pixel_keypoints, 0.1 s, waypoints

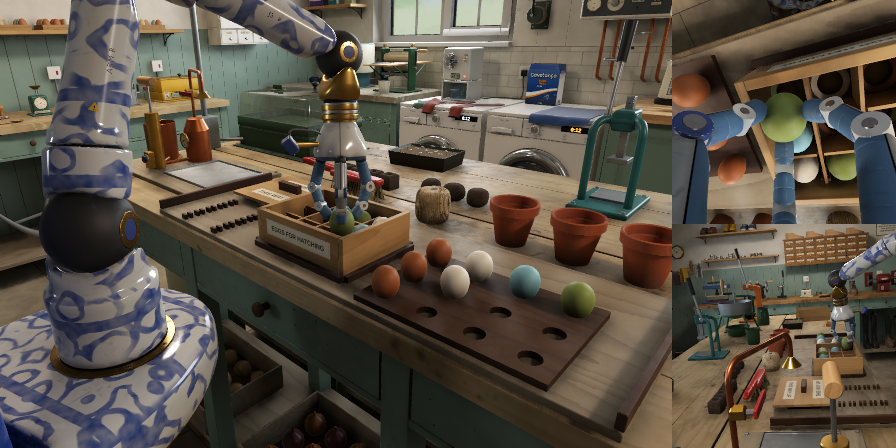R 9 -19 803, 2 98 20, 2 -21 98, 33, tips 0 -24 146, 21 12 147, -21 12 147. Base. Camera 386, -2 -93 -36

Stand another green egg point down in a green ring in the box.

R503383504504493513505487496t500506498i493496497m507496497 B500500500
